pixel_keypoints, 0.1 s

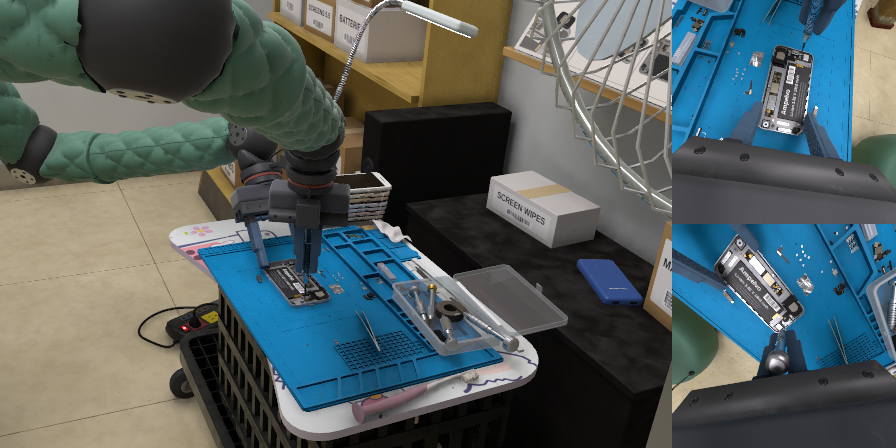R -43 57 1143, -6 90 43, 100 7 -1, 10. L -87 53 1257, 25 94 -22, -89 14 -43, 57. Base. Camera 618, 6 -90 -43

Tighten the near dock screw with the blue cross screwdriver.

R473444499463557495476554503 L428446500422557500468544502 B500500500
